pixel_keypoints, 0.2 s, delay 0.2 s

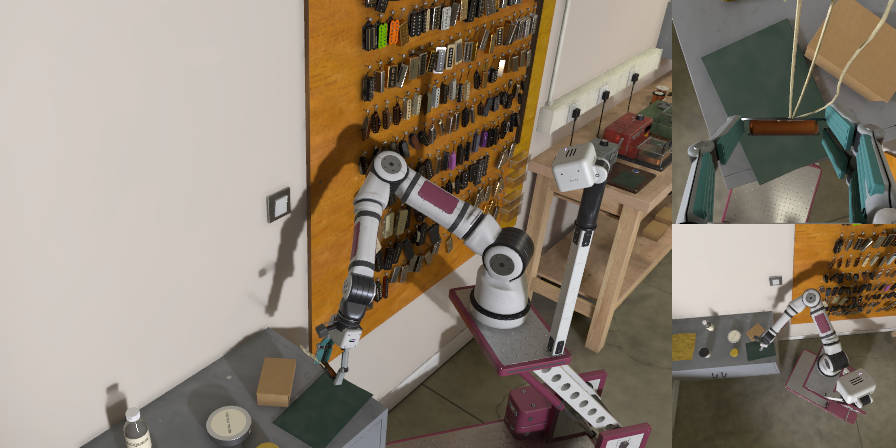R -16 381 1770, -30 88 36, -50 -46 73, 78. Camera 1381, 1 -85 -53

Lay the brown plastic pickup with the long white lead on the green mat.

R503695506503765513487732509
